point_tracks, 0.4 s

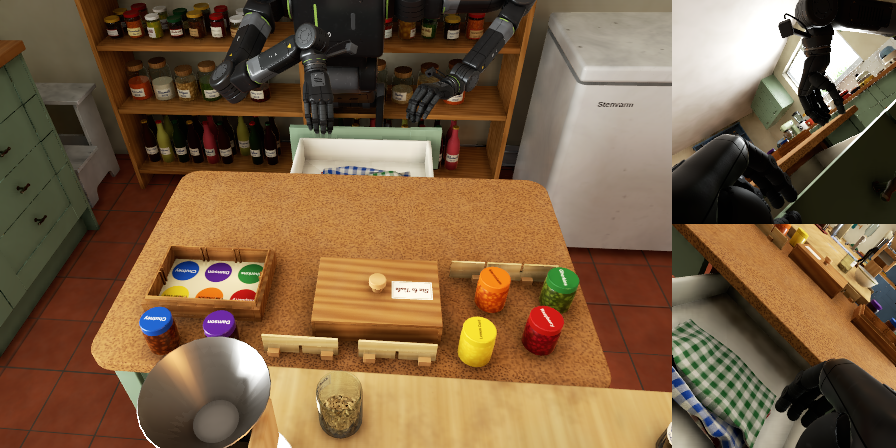R -26 -267 1375, 4 80 60, 12 59 -80, 40, tips 15 19 124, 21 74 125, 4 75 125, -13 75 122, -28 77 109. L 222 -309 1478, -52 86 6, 50 25 83, 9, tips 15 -36 123, 21 -59 125, 4 -61 125, -12 -59 122, -28 -61 109. Base. Camera 1590, -3 -75 -66
0: (322.6, 80.2, 1.303)
1: (324.0, 118.6, 1.399)
2: (326.4, 128.4, 1.351)
3: (0.015, 0.019, 0.124)
4: (0.021, 0.074, 0.125)
5: (0.004, 0.075, 0.125)
6: (-0.013, 0.075, 0.122)
7: (-0.028, 0.077, 0.109)
10: (433.9, 79.7, 1.472)
11: (413.8, 118.0, 1.490)
12: (410.1, 113.8, 1.466)
13: (0.015, -0.036, 0.123)
14: (0.021, -0.059, 0.125)
15: (0.004, -0.061, 0.125)
16: (-0.012, -0.059, 0.122)
17: (-0.028, -0.061, 0.109)
base: (0.000, 0.000, 0.000)

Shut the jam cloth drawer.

0: (322.6, 80.4, 1.303)
1: (324.0, 118.8, 1.399)
2: (326.4, 128.7, 1.351)
4: (0.021, 0.075, 0.125)
10: (434.0, 99.8, 1.524)
11: (411.9, 133.8, 1.523)
12: (409.7, 130.0, 1.506)
13: (0.015, -0.037, 0.124)
14: (0.021, -0.057, 0.126)
15: (0.004, -0.057, 0.126)
16: (-0.012, -0.058, 0.122)
17: (-0.028, -0.060, 0.109)
